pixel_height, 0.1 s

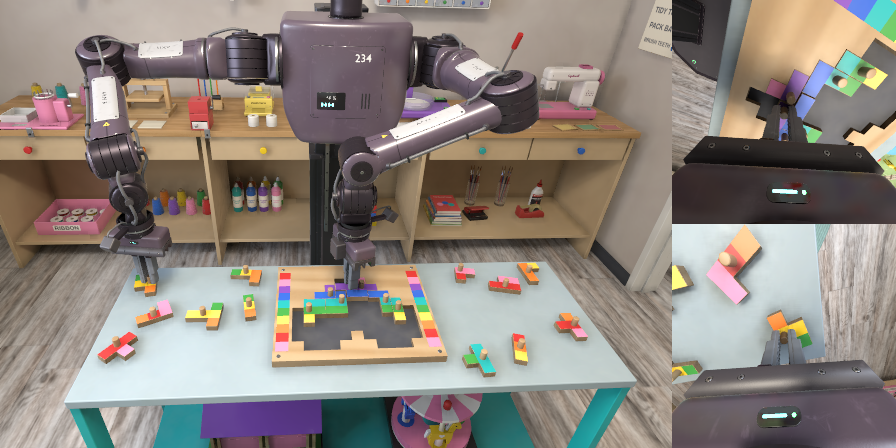R -388 623 757, 0 100 0, -100 0 8, 11. L 51 613 748, 0 100 0, 40 0 -92, 10. Base. Camera 651, 2 53 85, 100 -3 0

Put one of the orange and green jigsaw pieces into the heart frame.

R148276028500500500490 L350281034500500500490 B500500500
